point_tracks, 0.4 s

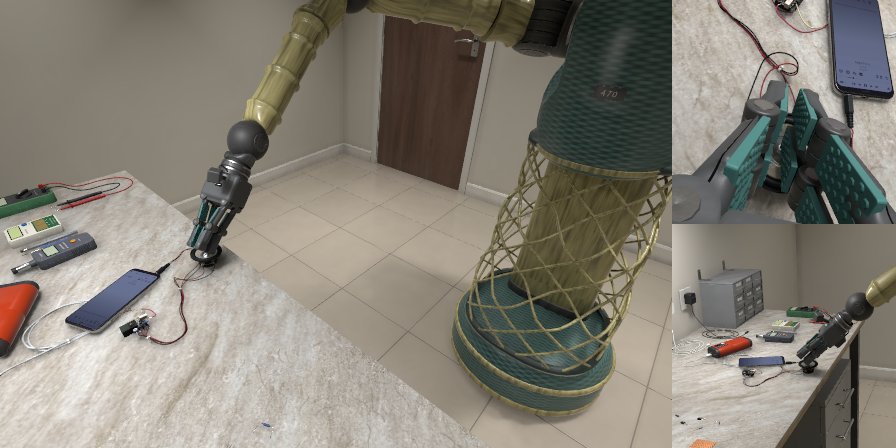R -267 37 733, -35 92 -17, -88 -25 41, 8. Camera 481, -1 -85 -53
0: (226.4, 187.6, 0.753)
1: (207.9, 243.3, 0.727)
2: (197.8, 239.5, 0.738)

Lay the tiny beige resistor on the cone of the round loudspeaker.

0: (229.6, 173.1, 0.751)
1: (218.0, 230.9, 0.717)
2: (194.5, 222.6, 0.744)
